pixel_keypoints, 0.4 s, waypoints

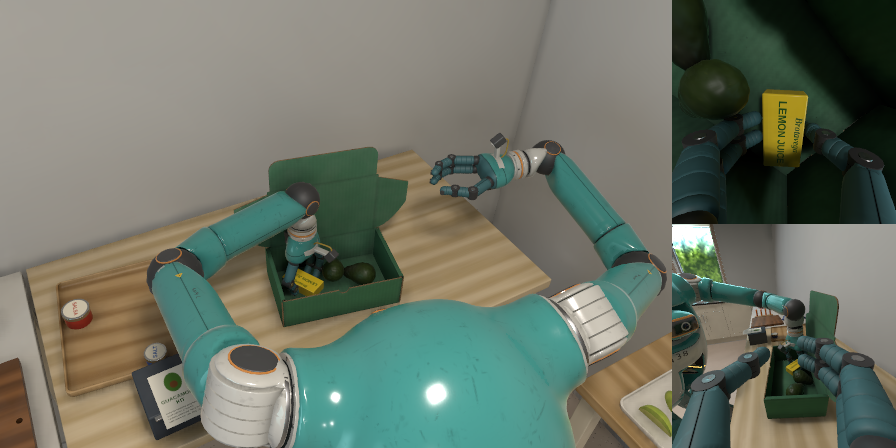R 214 -83 1227, -96 23 -17, -28 -64 71, 30, tips 0 -24 145, 12 22 146, -12 23 147. L -73 126 1357, -3 74 67, -54 56 -63, 46, tips 0 31 146, 12 -33 147, -12 -32 147. Base. Camera 1028, 3 -74 -67

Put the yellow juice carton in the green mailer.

R659418500611449498599425502t500500500i500500500m500500500 L465494466456571466475540470t500503500i500499500m500498500 B500500500
